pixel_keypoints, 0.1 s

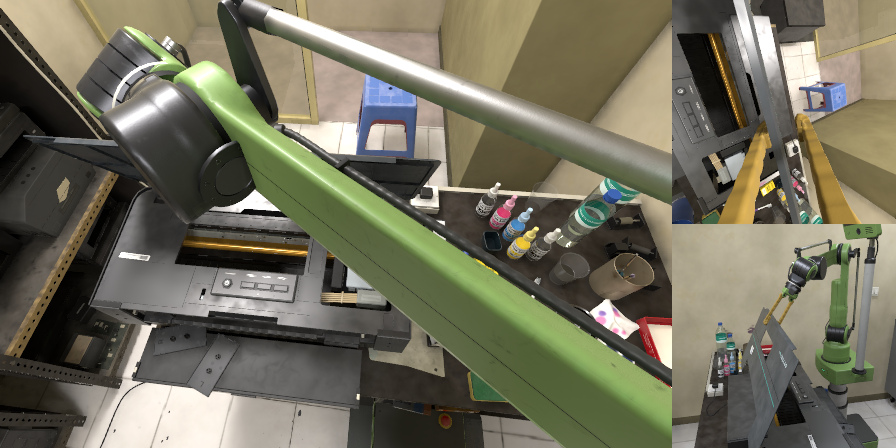R -161 -130 575, 8 -1 100, 8 -100 -2, 32. Camera 958, -4 -51 -86

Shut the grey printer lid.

R368419500400452501403410498
